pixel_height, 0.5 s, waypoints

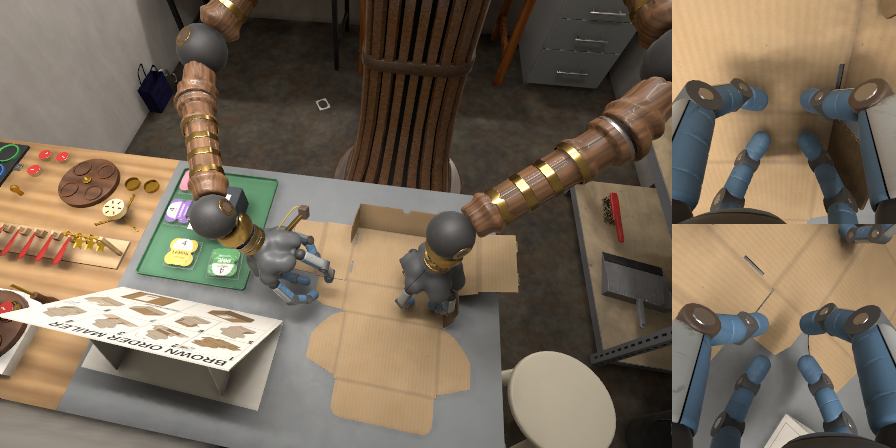R -77 792 317, 59 80 -11, -19 0 -98, 50, tips 0 -35 179, 35 0 179, 0 35 179, -34 0 179. L 174 842 299, 0 100 0, 83 0 56, 50, tips 0 35 179, 35 0 179, 0 -34 179, -34 0 179. Base. Camera 862, -3 86 50, 100 4 0

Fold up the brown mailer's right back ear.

R316282048500500500501i500500500m500500500r500500500 L421292010500500500499t500500500i498500501m501500501r499499501 B500500500
